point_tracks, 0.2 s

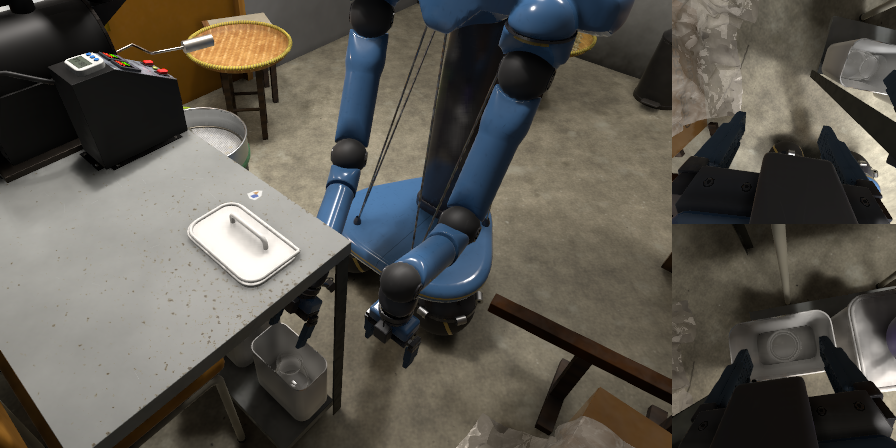R -122 271 1208, -36 86 36, -73 -50 46, 87. L 116 265 1040, -2 70 71, -73 -49 47, 94. Camera 1431, 2 -70 -71
0: (302.7, 291.8, 1.165)
1: (301.7, 343.1, 1.184)
2: (272.7, 317.6, 1.233)
10: (393.8, 313.3, 0.955)
11: (368.1, 329.0, 1.067)
12: (409.1, 361.2, 1.013)

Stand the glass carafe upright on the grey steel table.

0: (300.4, 303.2, 1.171)
1: (299.6, 354.2, 1.189)
2: (270.8, 328.6, 1.239)
10: (393.9, 313.3, 0.955)
11: (368.1, 329.0, 1.067)
12: (409.1, 361.2, 1.013)
